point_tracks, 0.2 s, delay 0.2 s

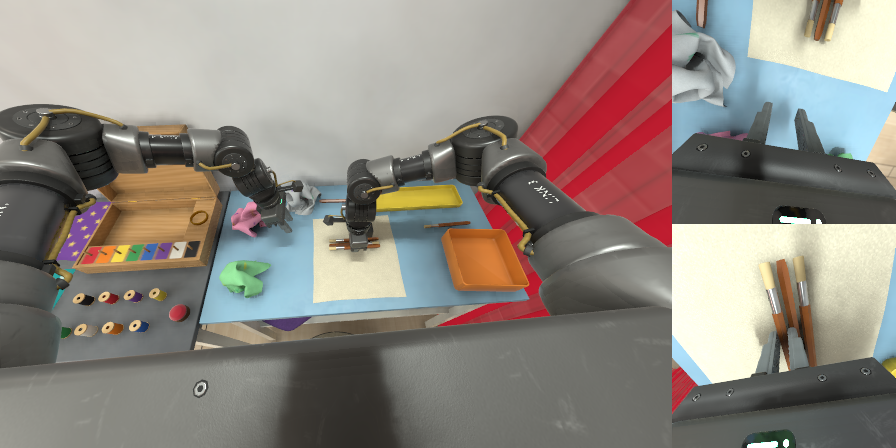R 62 73 740, 0 55 84, -7 -83 55, 13. L -149 -1 700, 22 52 82, 6 84 -55, 33. Base. Head -5 57. Camera 687, 0 -54 -84
0: (356.7, 225.5, 0.640)
1: (354.4, 249.6, 0.731)
2: (353.3, 240.7, 0.749)
10: (269.3, 199.4, 0.601)
11: (286.7, 230.0, 0.685)
12: (287.7, 215.9, 0.714)
base: (0.000, 0.000, 0.000)
head: (-0.086, 0.995)

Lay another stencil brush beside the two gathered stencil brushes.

0: (356.7, 225.5, 0.640)
1: (354.7, 251.6, 0.727)
2: (353.1, 238.7, 0.753)
10: (269.4, 199.4, 0.601)
11: (286.8, 230.0, 0.685)
12: (287.7, 215.9, 0.714)
head: (-0.083, 0.996)
